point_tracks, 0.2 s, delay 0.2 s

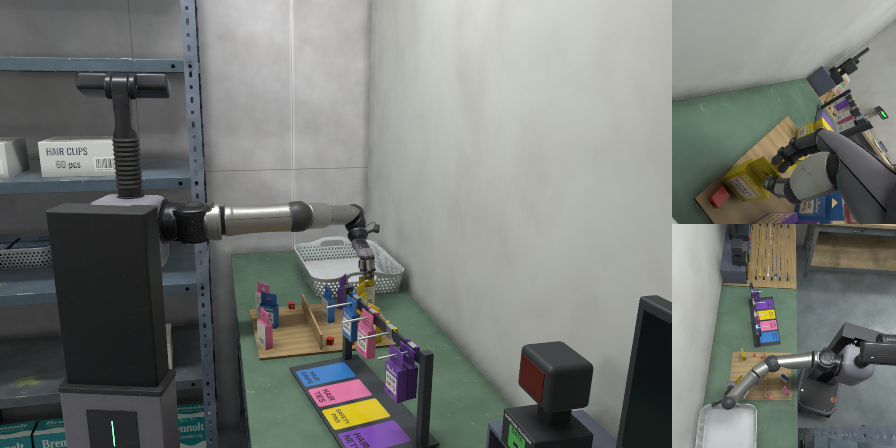R 98 162 1758, 0 97 26, 31 24 -92, 14, tips 13 26 105, 20 53 105, 6 52 105, -9 34 55. Base. Camera 721, 1 -97 -26
0: (366.5, 237.7, 1.728)
1: (363.9, 272.1, 1.774)
2: (367.8, 275.6, 1.743)
3: (0.013, 0.026, 0.105)
4: (0.020, 0.053, 0.105)
5: (0.006, 0.052, 0.105)
6: (-0.009, 0.034, 0.055)
base: (0.000, 0.000, 0.000)

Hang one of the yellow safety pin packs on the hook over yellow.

0: (366.6, 238.0, 1.728)
1: (364.5, 272.9, 1.769)
2: (367.2, 275.4, 1.748)
3: (0.013, 0.032, 0.105)
4: (0.020, 0.048, 0.105)
5: (0.006, 0.047, 0.105)
base: (0.000, 0.000, 0.001)
